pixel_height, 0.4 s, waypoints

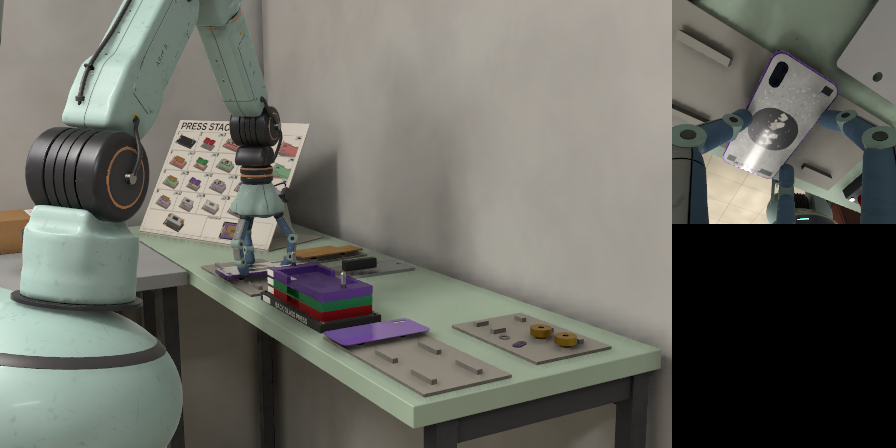R -148 342 1543, 0 100 0, 46 0 -89, 77, tips 0 -44 147, 39 26 147, -39 26 147. Base. Camera 374, 0 17 98, 100 2 0

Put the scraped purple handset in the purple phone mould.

R258247059500500500485t500516497i497492499m503492499 B500500500
